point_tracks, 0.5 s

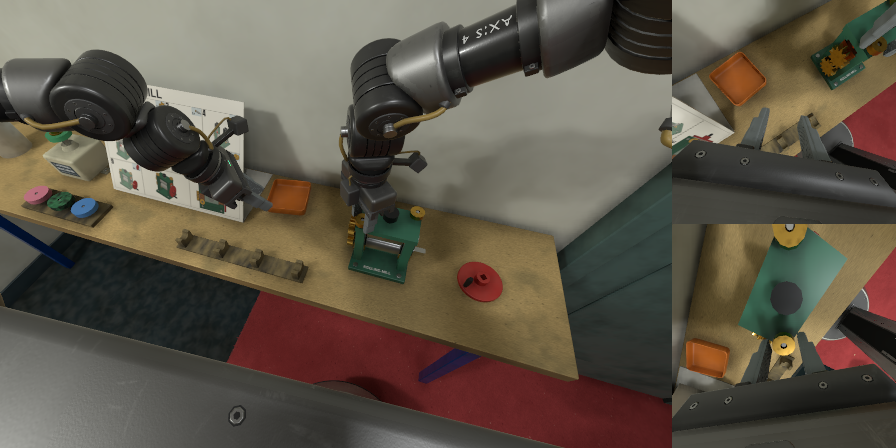R 54 -10 570, 0 58 81, 44 73 -52, 37. L -153 -56 580, 45 31 84, 48 71 -52, 41. Base. Head 12 54. Camera 1483, 0 -59 -81
0: (367.4, 174.5, 0.472)
1: (355.1, 207.8, 0.585)
2: (369.0, 228.3, 0.555)
10: (212.1, 167.9, 0.479)
11: (265.0, 205.8, 0.564)
12: (254.9, 186.1, 0.596)
base: (0.000, 0.000, 0.000)
head: (0.215, 0.946)

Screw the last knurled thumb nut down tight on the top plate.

0: (367.5, 174.3, 0.473)
1: (357.2, 215.1, 0.574)
2: (366.6, 220.0, 0.567)
10: (212.4, 167.6, 0.479)
11: (265.2, 205.6, 0.564)
12: (255.1, 185.9, 0.596)
